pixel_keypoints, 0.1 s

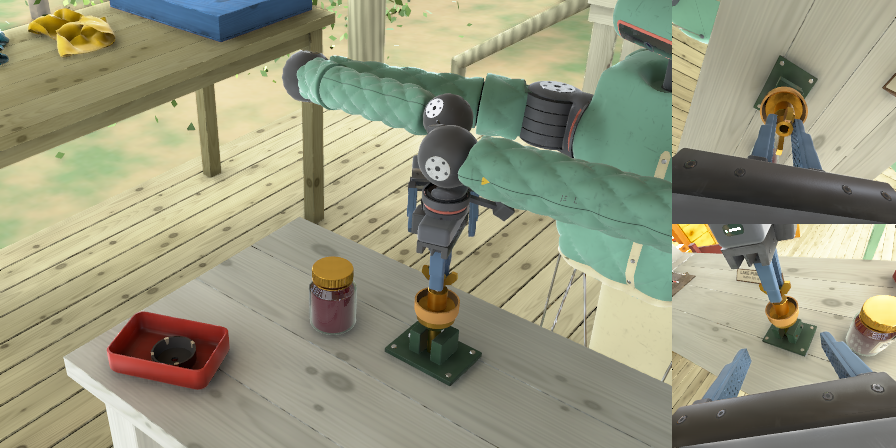R 176 3 1380, -11 91 -40, -99 -7 11, 89. L 159 82 1277, 0 85 53, -40 49 -78, 20. Camera 902, 0 -85 -53

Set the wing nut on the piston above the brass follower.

R608407500637505500571498500 L607483503598587510605578496
